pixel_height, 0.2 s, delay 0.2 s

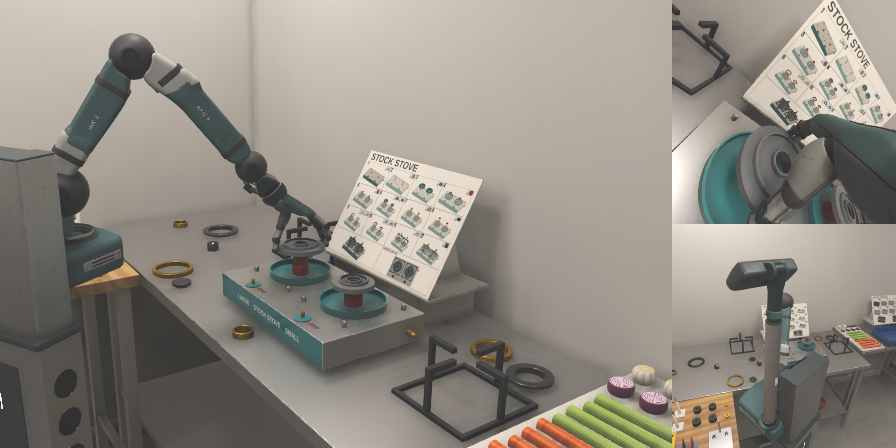R -84 541 1613, 5 100 -8, 94 -2 34, 96, tips 16 -14 121, 21 113 120, 4 112 122. Base. Camera 695, 0 29 96, 100 -1 0

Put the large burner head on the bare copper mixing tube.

R299247145502503500500t498518502i498480505m502492501 B500500500
